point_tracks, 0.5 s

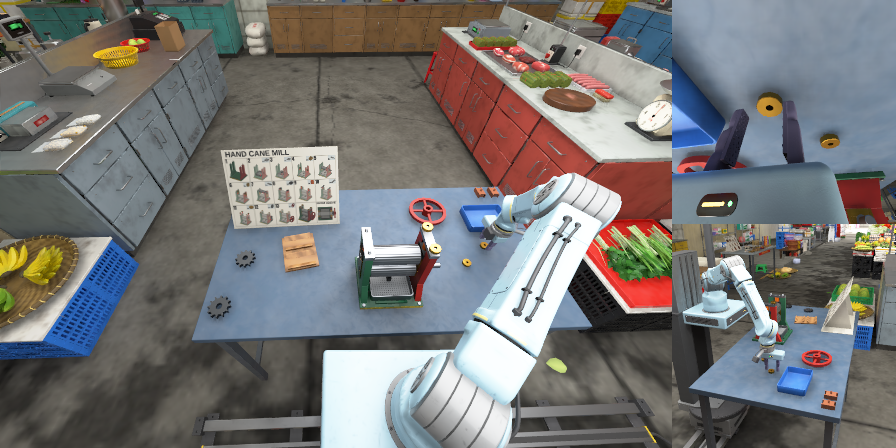R 555 81 920, 1 65 76, 5 76 -65, 42. Base. Head 0 49. Camera 780, 0 -65 -76
0: (504.1, 223.8, 0.829)
1: (483.9, 238.4, 0.940)
2: (491.4, 252.3, 0.899)
base: (0.000, 0.000, 0.000)
head: (-0.002, 0.860)

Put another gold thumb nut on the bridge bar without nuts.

0: (502.2, 226.5, 0.838)
1: (482.4, 240.6, 0.949)
2: (489.8, 254.5, 0.909)
